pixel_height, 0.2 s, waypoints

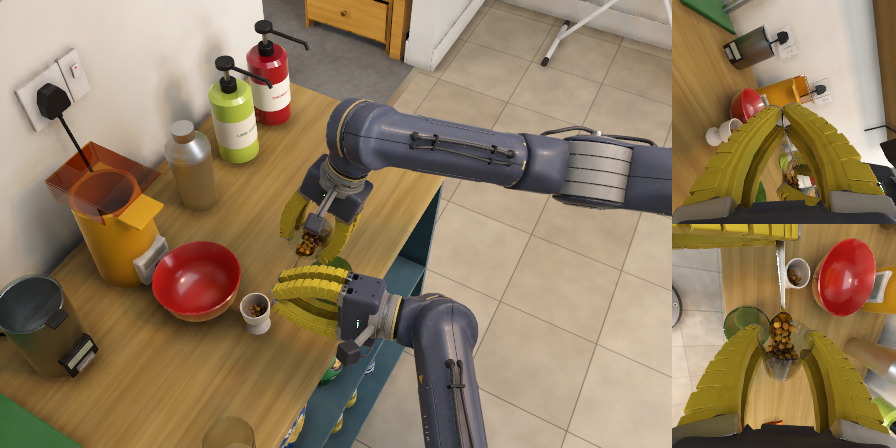R -45 813 608, -35 94 -6, -83 -28 48, 49. L -86 780 495, -96 4 28, 4 -97 25, 0. Camera 960, 0 78 62, 100 0 0

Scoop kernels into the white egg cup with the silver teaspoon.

R308240147500500500495 L278278196476500508499
